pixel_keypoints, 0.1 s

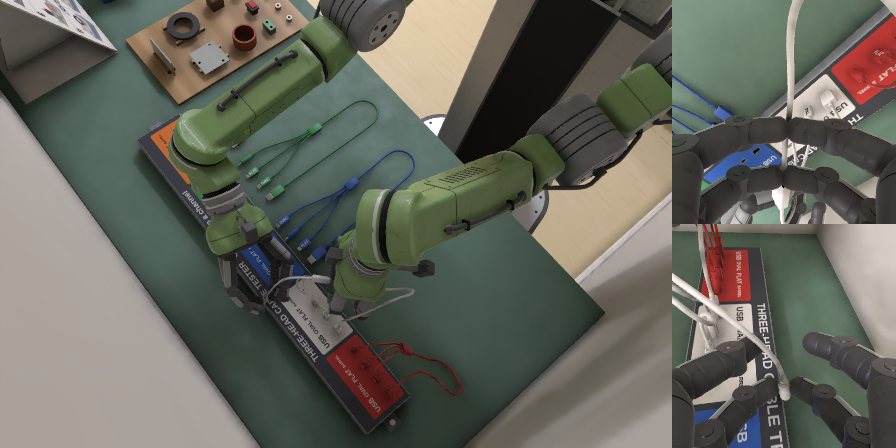R -106 112 918, 34 90 27, -84 42 -34, 25, tips 18 -20 147, 18 21 147, -18 11 148, -18 -11 148. L 15 88 879, -18 34 92, -10 93 -36, 0, tips 18 8 131, 18 -5 132, -18 -7 132, -18 6 132. Base. Camera 980, 6 -36 -93

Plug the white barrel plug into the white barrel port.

R400503500444597501416619499t500500500i500500500m500490497r500512496 L528554500509598500510579500t500493495i500511493m500512492r500489493 B500500500
